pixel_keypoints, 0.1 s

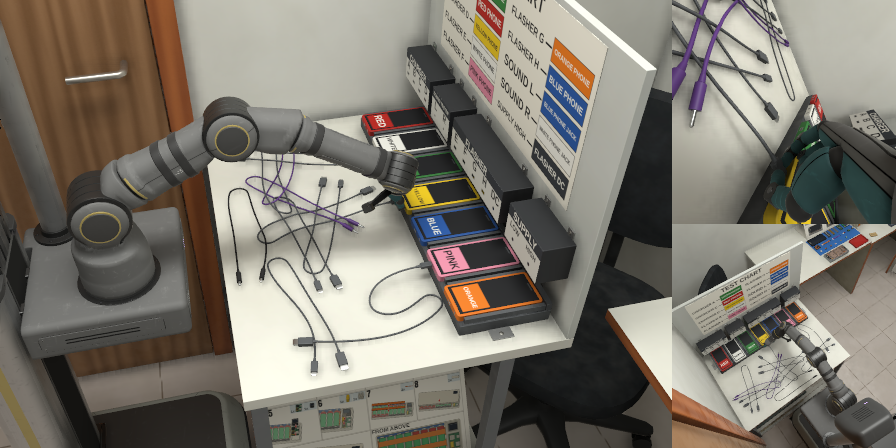R 132 -46 1487, 31 61 72, -26 -68 69, 1, tips 16 29 90, 16 49 91, 6 38 53. Base. Camera 1760, -1 -76 -65

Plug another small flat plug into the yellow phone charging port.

R546409501563469502561462499t501520486i504480485m500500500 B500500500
